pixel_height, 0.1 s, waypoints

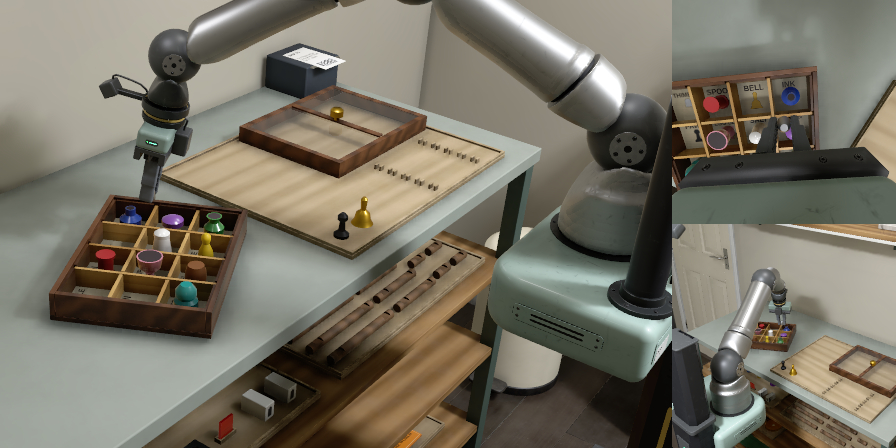R -226 740 1445, -17 98 2, 10 0 100, 18. Camera 834, 4 47 88, 100 -8 0

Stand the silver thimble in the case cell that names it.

R124211094499506500482
